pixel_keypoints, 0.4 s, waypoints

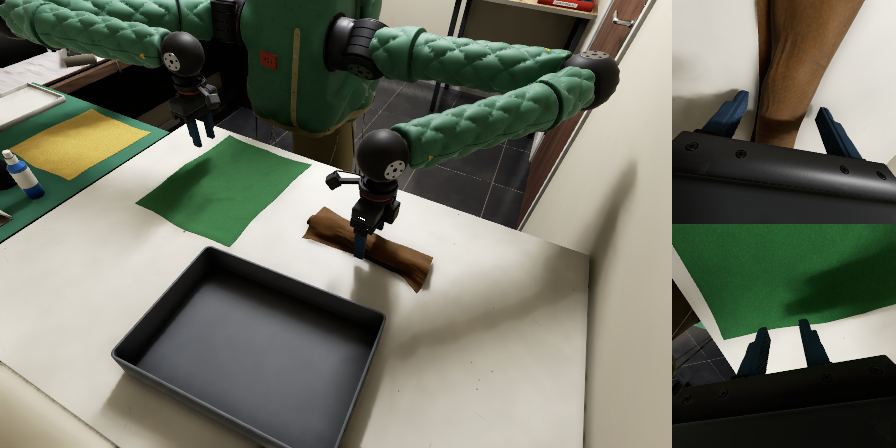R -337 -220 948, -4 69 72, -48 62 -62, 36. L 70 29 775, -4 69 72, 49 -62 61, 83. Base. Camera 1404, 4 -69 -72

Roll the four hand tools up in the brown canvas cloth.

R357304500375362500360378500 L538465519540510507523546526 B500500500
